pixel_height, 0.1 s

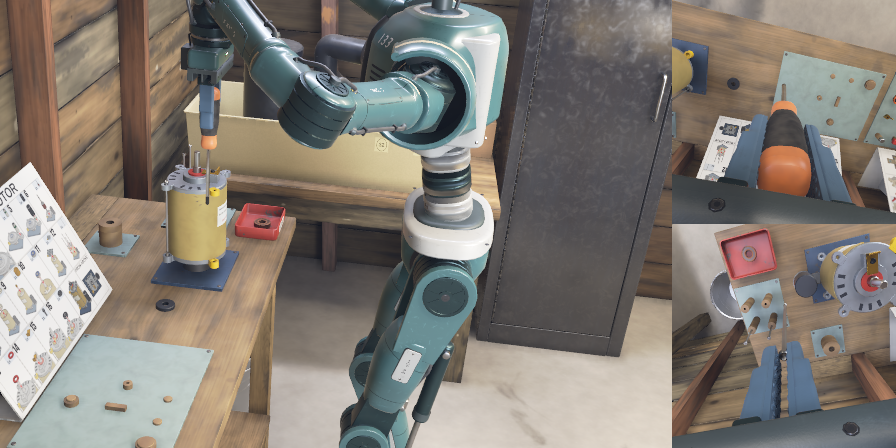R -215 482 1794, 1 100 2, -11 2 -99, 7. L -170 468 1335, -2 100 0, -12 -1 -99, 29. Base. Camera 921, 3 43 90, 100 -7 0

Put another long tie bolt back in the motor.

R215057438500500500493 L209116453500500500472 B500500500
